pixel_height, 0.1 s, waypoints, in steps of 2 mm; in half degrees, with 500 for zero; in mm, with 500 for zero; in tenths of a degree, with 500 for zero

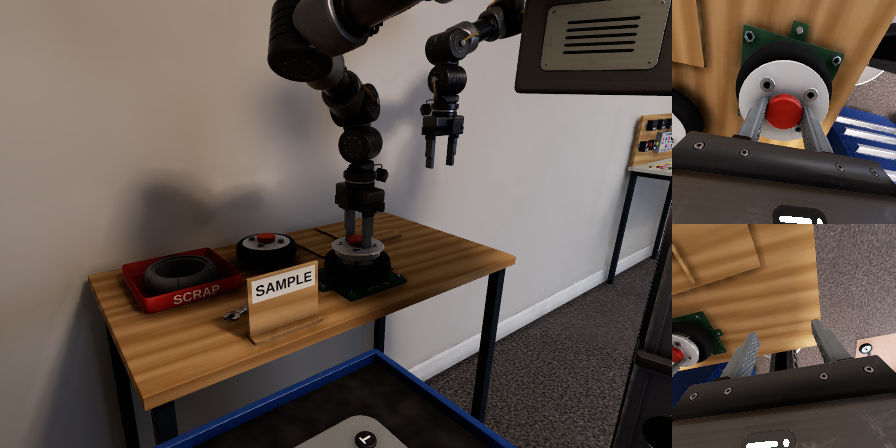R 280 188 1141, 0 100 0, 80 0 60, 70. L 52 320 891, 0 100 0, 61 0 -79, 44. Base. Camera 1255, 0 30 95, 100 -1 0

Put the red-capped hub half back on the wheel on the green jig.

R439161533501500501500 L357243463500500500491 B500500499
